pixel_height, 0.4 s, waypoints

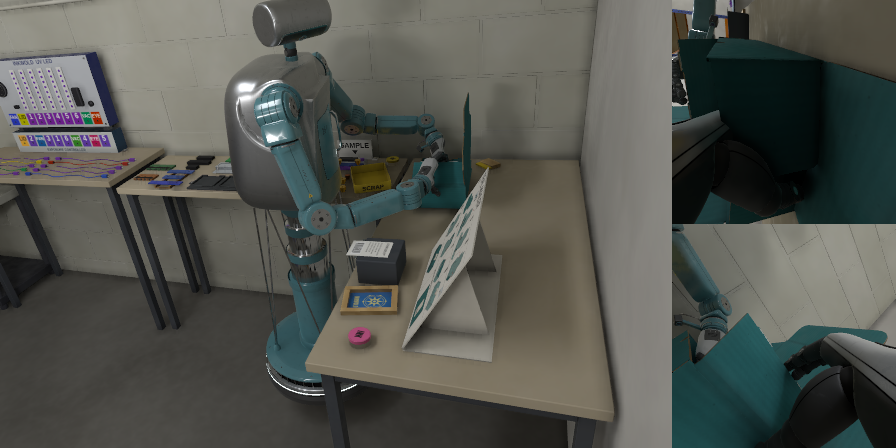R 254 697 1544, 54 59 60, 26 -80 54, 96, tips 15 -10 123, 21 103 125, 4 103 126. L 344 795 1769, 63 73 -26, 34 5 94, 1, tips 14 -35 124, 20 -47 125, 4 -53 124. Base. Camera 811, -6 47 88, 99 12 0

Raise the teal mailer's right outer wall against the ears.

R438174119512495492500t502501500i500501500m500501500 L453177001498501496499t502488497i500503499m500500500 B500500500
